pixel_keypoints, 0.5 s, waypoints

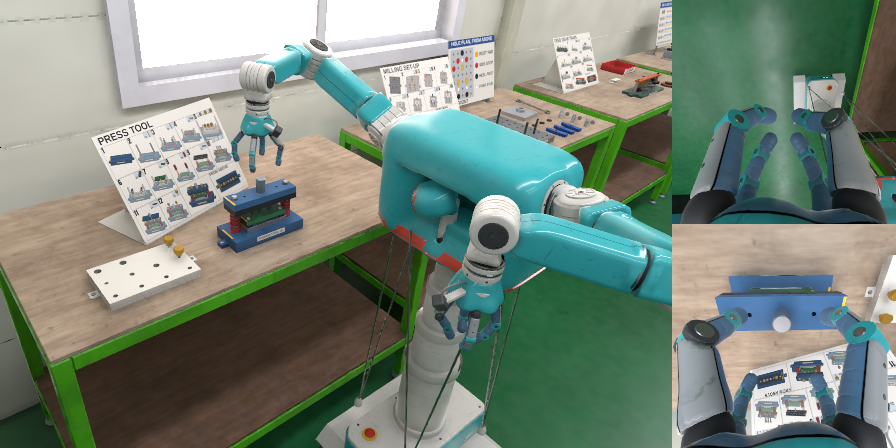R -205 -169 1345, -8 85 51, -99 -11 3, 94, tips 0 -54 123, 53 0 123, 0 54 123, -54 0 123. L 210 183 851, -9 85 52, -99 -14 7, 26, tips 0 20 123, 19 0 123, 0 -19 123, -19 0 123. Base. Camera 801, 7 -85 -53

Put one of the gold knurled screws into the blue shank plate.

R405332529425402521384394523t500500500i500500500m500500500r500500500 L642577500t500499500i500500500m500500500r500500500
